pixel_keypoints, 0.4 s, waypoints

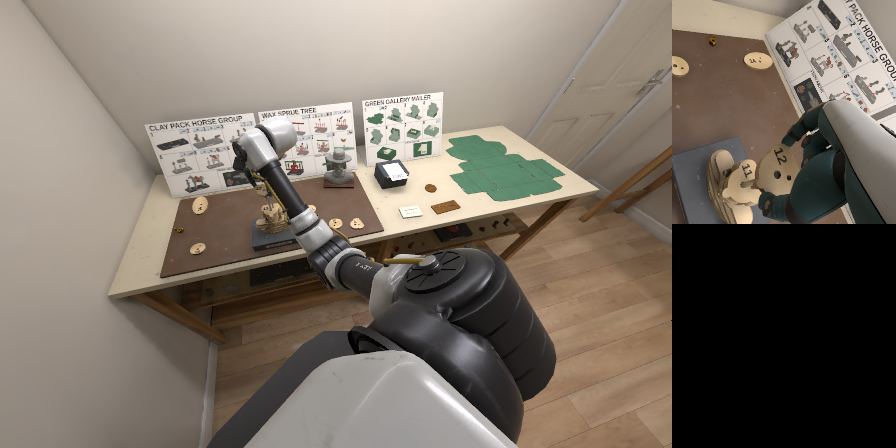R -226 -109 683, 0 64 77, -82 -44 37, 34, tips 15 13 124, 15 81 125, 6 45 63, -10 42 56, -22 42 51. Base. Head -45 50. Camera 694, 0 -64 -77

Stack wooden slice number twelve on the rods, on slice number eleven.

R419397526431453518423445510t500507499i501492499m500500500r500500500l501499501 B500500500 E500500
